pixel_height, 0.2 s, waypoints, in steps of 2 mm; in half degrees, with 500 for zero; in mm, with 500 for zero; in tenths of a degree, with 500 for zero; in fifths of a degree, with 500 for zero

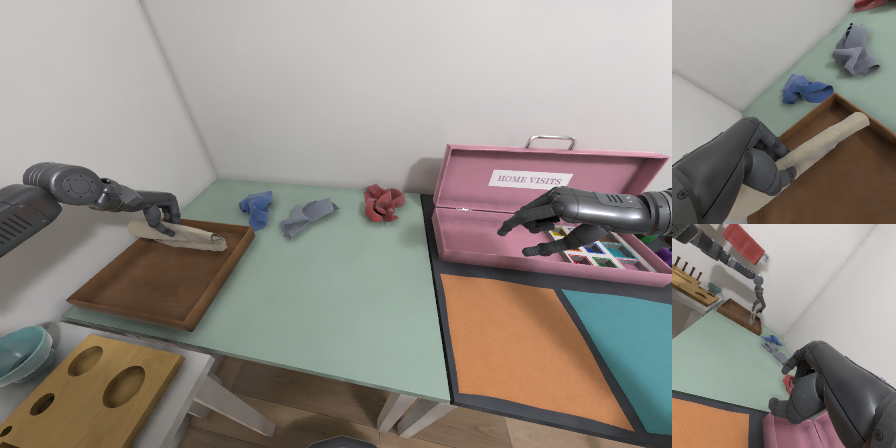R 306 289 272, -45 87 22, -78 -50 39, 25, tips 15 19 124, 15 75 125, 6 43 74, -10 40 66, -22 39 59. L -435 383 434, 0 100 0, -25 0 -97, 1, tips 16 -29 124, 21 -47 124, 4 -45 124, -13 -47 122, -28 -90 109. Base. Head 12 32. Camera 1261, -2 66 75, 100 3 0

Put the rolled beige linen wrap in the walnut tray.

R518239486500500500499t500500500i500500500m500500499r500500500l500499500 L180230431500500500499t501489497i499507497m500502499r500501500l500500500 B500500500
